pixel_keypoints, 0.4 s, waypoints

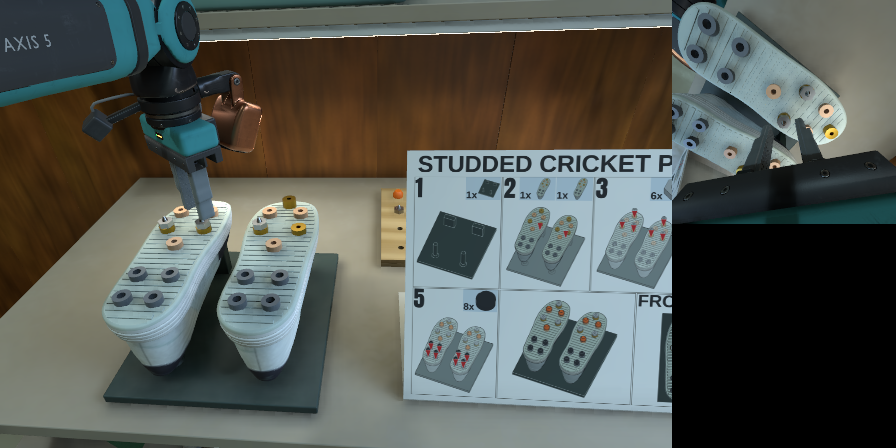R -189 -27 589, 5 83 55, -70 -37 61, 31. Base. Camera 478, -5 -83 -55

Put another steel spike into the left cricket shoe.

R346338502385467520352462487 B500500500
